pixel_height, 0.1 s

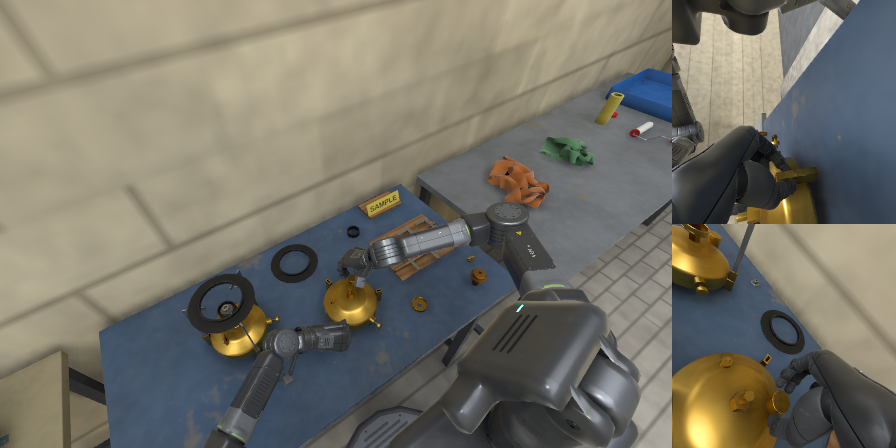R 8 842 539, 1 100 1, -80 0 60, 35, tips 15 22 124, 24 72 126, 7 72 125, -10 41 66, -21 39 59. L -27 891 388, 25 71 66, -95 6 29, 0, tips 15 -37 125, 16 -58 125, 6 -45 63, -10 -42 56, -22 -42 51. Base. Camera 939, -4 74 67, 100 5 0

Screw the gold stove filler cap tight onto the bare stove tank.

R351277097499456501501t500500500m500500500r500500500l500500500 L342330049500500500501t501489497i502512496m500500500r500500500l500500500 B500500500
